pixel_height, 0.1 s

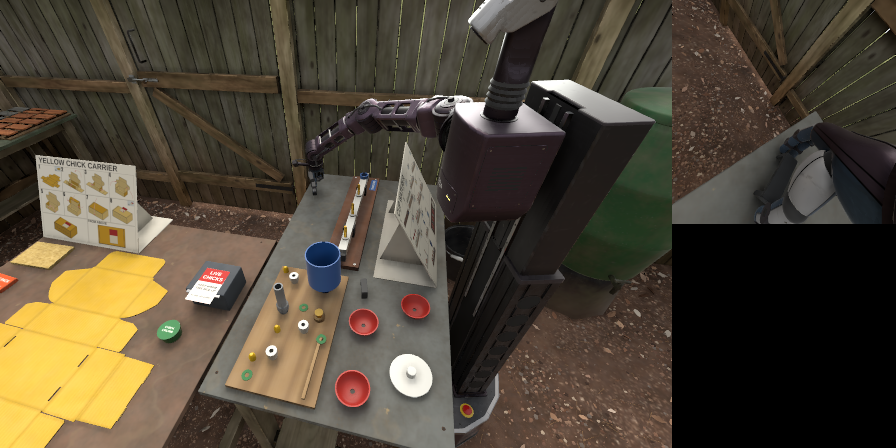R -114 735 1107, 3 96 -27, -10 27 96, 63, tips 13 1 104, 20 77 105, 5 77 106, -9 34 55, -18 33 50. Base. Camera 758, -2 65 76, 100 3 0

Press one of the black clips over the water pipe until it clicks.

R313186023500500500478t500513500i500489500m500488500r500500500l500500500 B500500500
